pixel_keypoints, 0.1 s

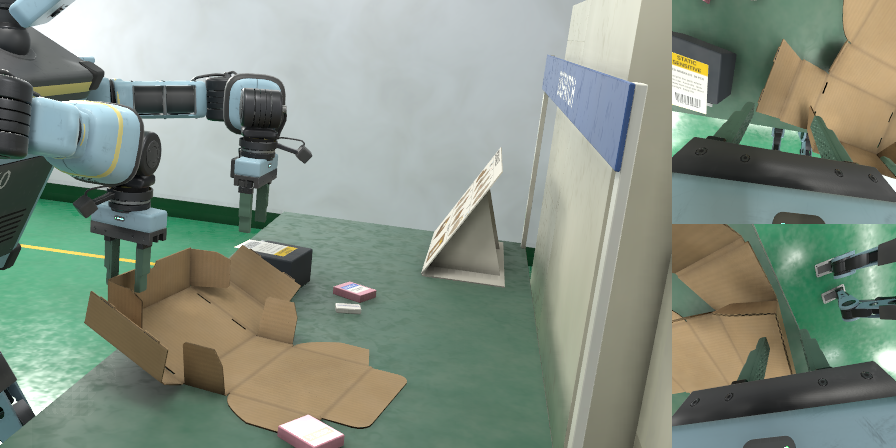R -333 90 1295, -10 97 24, -92 -18 35, 43. L -154 -7 1510, -9 96 25, -23 22 -95, 80. Base. Camera 552, 9 -97 -24

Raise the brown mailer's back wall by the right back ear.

R294474500306588501277577499 L421398500
